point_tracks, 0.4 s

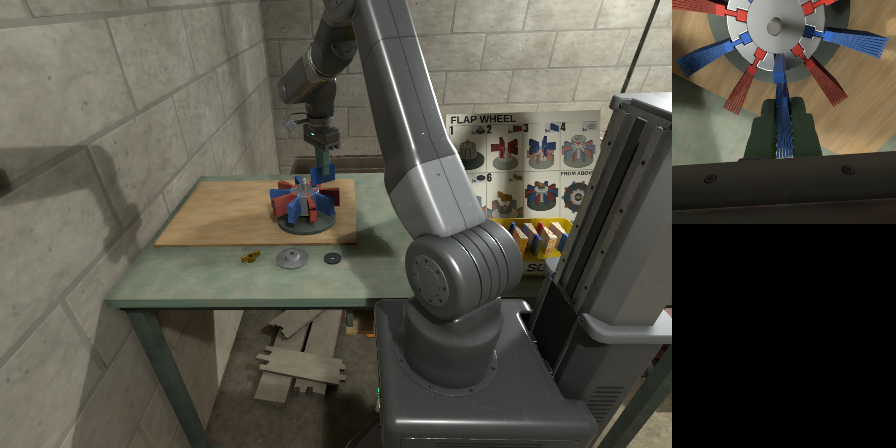R -36 -150 1001, 3 84 54, -56 -43 70, 11. Base. Camera 558, -3 -84 -54
0: (319.8, 126.3, 0.936)
1: (325.2, 170.9, 0.990)
2: (319.2, 167.2, 1.012)
base: (0.000, 0.000, 0.000)

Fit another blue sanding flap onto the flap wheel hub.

0: (319.7, 129.1, 0.939)
1: (324.0, 172.6, 0.997)
2: (320.2, 170.3, 1.011)
